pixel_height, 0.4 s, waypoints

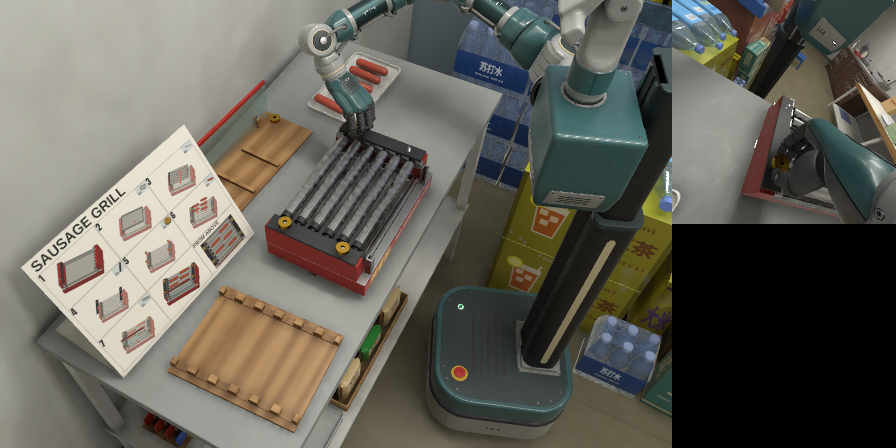R 56 1066 1120, 0 100 0, 77 0 -63, 19, tips 15 30 124, 21 65 125, 4 63 125, -13 61 121, -27 63 109. Base. Camera 1196, 1 79 61, 100 -1 0

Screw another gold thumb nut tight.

R356123131499593501485t502515495i500491497m500497499r500501500 B500500500
